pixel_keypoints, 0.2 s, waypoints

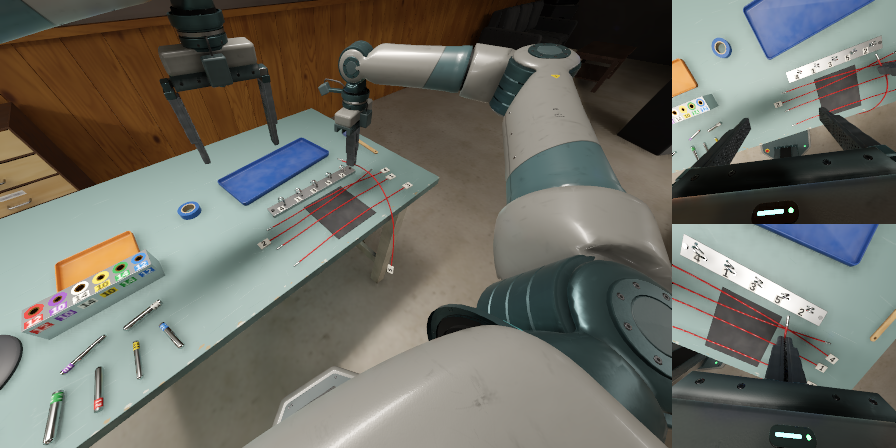R 48 -198 714, 0 65 76, 51 -66 56, 3. L -192 -158 463, 0 65 76, 87 -37 32, 128. Camera 527, 0 -65 -76

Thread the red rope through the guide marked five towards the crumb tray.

R516376573513427568514424561 L382283499440369500367398500
